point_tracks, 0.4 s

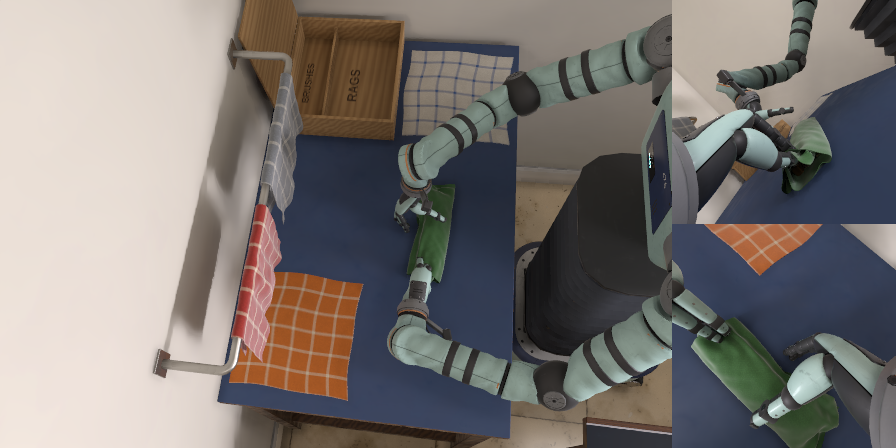R 198 -1 1413, 61 54 58, -76 20 62, 81, tips 13 -10 103, 18 86 105, 4 89 105. L 196 97 1385, 17 -30 94, -6 95 32, 0, tips 12 -31 105, 16 -41 105, 3 -40 106. Base. Camera 1364, -9 -38 -92
0: (392.9, 192.4, 1.344)
1: (441.7, 218.0, 1.382)
2: (404.0, 226.9, 1.444)
3: (0.013, -0.010, 0.103)
4: (0.018, 0.086, 0.105)
5: (0.004, 0.089, 0.105)
10: (420.7, 288.2, 1.273)
11: (422.7, 270.7, 1.388)
12: (423.6, 262.4, 1.382)
13: (0.012, -0.031, 0.105)
14: (0.016, -0.041, 0.105)
15: (0.003, -0.040, 0.106)
base: (0.000, 0.000, 0.000)

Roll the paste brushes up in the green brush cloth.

0: (392.8, 192.5, 1.344)
1: (441.5, 218.1, 1.382)
2: (403.9, 226.9, 1.444)
3: (0.013, -0.010, 0.104)
4: (0.018, 0.088, 0.105)
10: (421.3, 287.5, 1.268)
11: (423.1, 270.2, 1.384)
12: (424.1, 261.8, 1.377)
13: (0.014, -0.047, 0.100)
14: (0.016, -0.030, 0.100)
15: (0.004, -0.036, 0.103)
